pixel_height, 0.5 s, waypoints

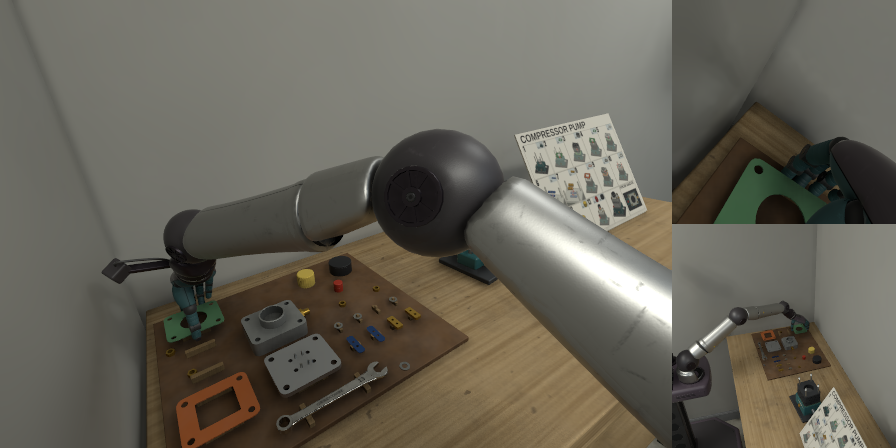R -309 386 497, -8 100 -5, -54 0 84, 81, tips 16 -1 124, 21 95 125, 4 95 125, -13 95 121, -28 93 108. Base. Camera 417, -3 40 92, 100 9 0

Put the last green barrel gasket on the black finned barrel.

R188312045501500499485t499502500i500499500m500500501r500498500l500500500 B500500500
